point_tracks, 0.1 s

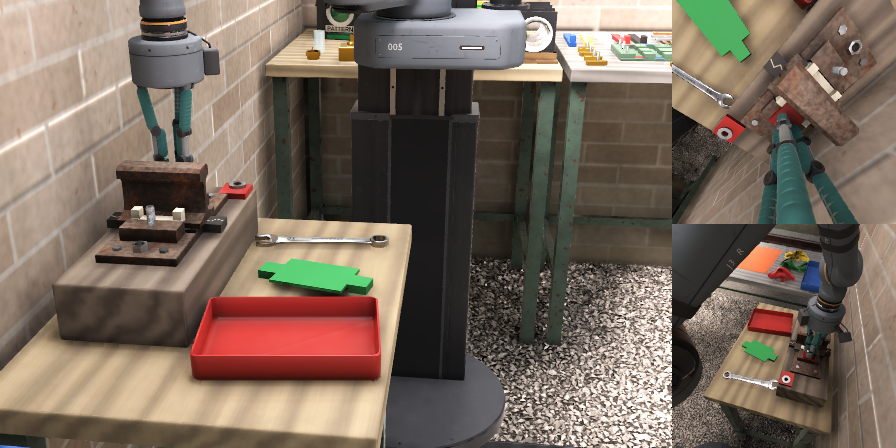R -233 -73 1207, 1 93 37, -21 37 -91, 18. Base. Camera 521, -1 -93 -37
0: (168.9, 92.5, 1.162)
1: (181.1, 169.3, 1.224)
2: (171.1, 177.4, 1.190)
base: (0.000, 0.000, 0.000)

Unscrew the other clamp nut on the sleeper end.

0: (168.9, 92.6, 1.162)
1: (180.2, 169.9, 1.221)
2: (172.0, 176.8, 1.192)
